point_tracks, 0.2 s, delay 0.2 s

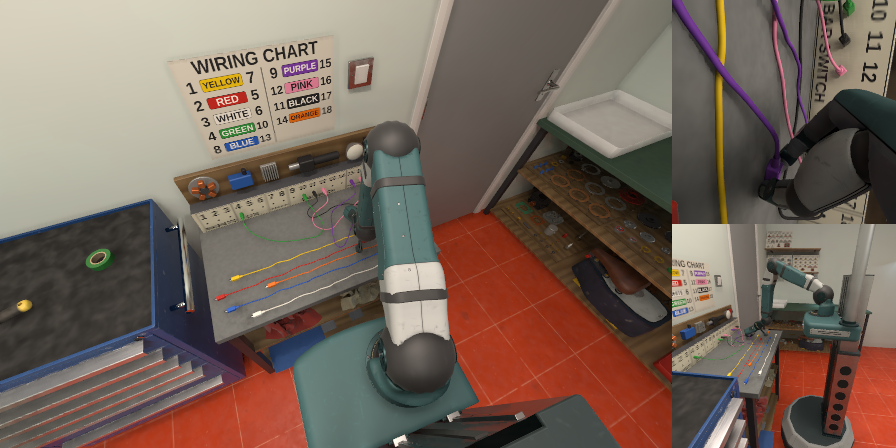R 97 -31 1041, 47 0 88, -75 -53 40, 1, tips 15 34 124, 16 57 126, 7 44 64. Base. Camera 828, 0 -60 -80
0: (346.8, 213.9, 0.935)
1: (362.4, 216.4, 1.037)
2: (358.0, 213.5, 1.045)
3: (0.015, 0.034, 0.124)
4: (0.016, 0.057, 0.126)
5: (0.007, 0.044, 0.064)
base: (0.000, 0.000, 0.000)

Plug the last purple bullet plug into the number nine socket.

0: (345.1, 211.5, 0.913)
1: (361.3, 215.6, 1.014)
2: (355.7, 211.8, 1.025)
3: (0.015, 0.030, 0.124)
4: (0.015, 0.061, 0.126)
5: (0.007, 0.044, 0.065)
